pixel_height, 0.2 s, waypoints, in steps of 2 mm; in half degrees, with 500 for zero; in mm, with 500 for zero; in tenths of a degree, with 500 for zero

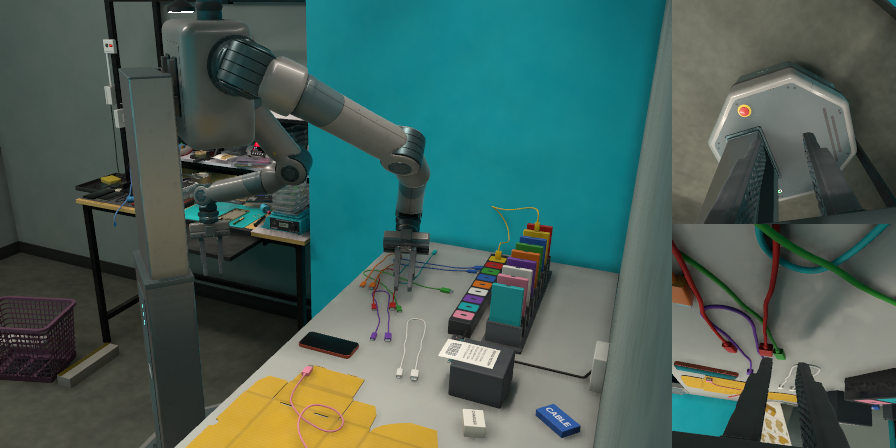R 180 741 1527, -13 56 -82, 99 0 -16, 25. L -414 869 1906, 6 97 -23, 97 0 26, 40. Base. Camera 1605, 0 35 94, 100 0 0

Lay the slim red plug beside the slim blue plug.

R401284432503499499500 L212270368 B500500500
